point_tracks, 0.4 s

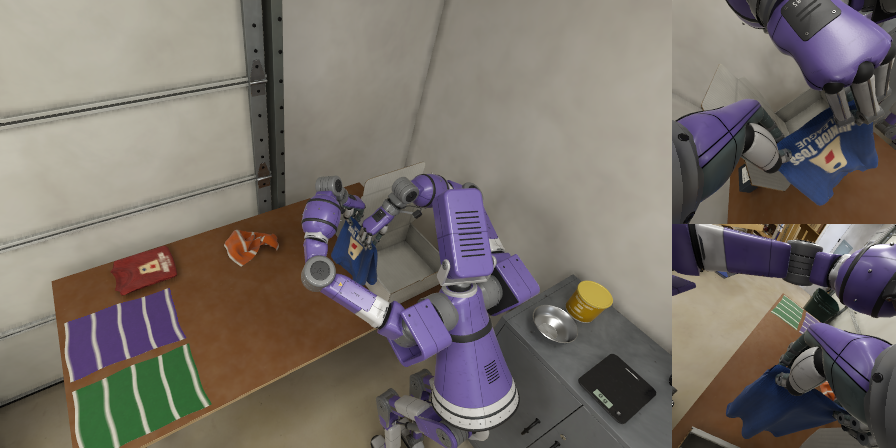R 126 70 1382, -8 71 70, -86 30 -41, 2, tips 16 42 123, 22 59 126, 5 59 126, -13 54 122. L 60 -4 1449, -8 71 70, -86 30 -40, 2, tips 15 -43 121, 16 -60 125, 4 -59 125, -13 -55 122. Base. Camera 1390, 8 -71 -70
0: (376.9, 218.4, 1.297)
1: (374.1, 242.0, 1.386)
2: (368.8, 244.1, 1.377)
3: (0.016, 0.042, 0.123)
4: (0.022, 0.059, 0.126)
5: (0.005, 0.059, 0.126)
6: (-0.013, 0.054, 0.122)
10: (355.2, 196.9, 1.365)
11: (348.9, 222.7, 1.445)
12: (353.9, 220.9, 1.453)
13: (0.015, -0.043, 0.121)
14: (0.016, -0.060, 0.125)
15: (0.004, -0.059, 0.125)
16: (-0.013, -0.055, 0.122)
base: (0.000, 0.000, 0.000)

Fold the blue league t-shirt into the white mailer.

0: (376.5, 218.4, 1.297)
1: (373.5, 242.2, 1.385)
2: (368.7, 244.1, 1.377)
3: (0.020, 0.075, 0.104)
4: (0.019, 0.034, 0.114)
5: (0.005, 0.045, 0.119)
6: (-0.013, 0.052, 0.121)
10: (354.8, 196.9, 1.365)
11: (348.7, 222.7, 1.445)
12: (353.4, 221.0, 1.453)
13: (0.020, -0.072, 0.105)
14: (0.020, -0.037, 0.115)
15: (0.005, -0.049, 0.120)
16: (-0.012, -0.055, 0.122)
